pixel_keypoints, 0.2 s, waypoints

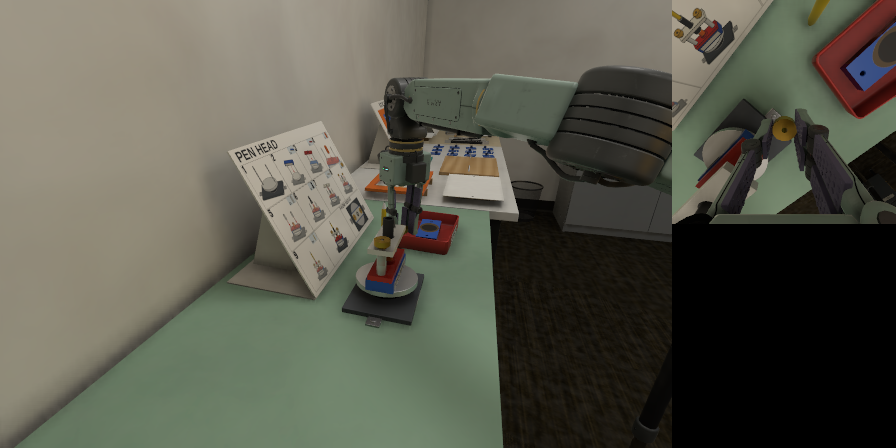R 133 1 754, 1 92 38, 91 -17 38, 25. Camera 1186, -2 -92 -38

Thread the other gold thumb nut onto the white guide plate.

R567388468561481471566477469
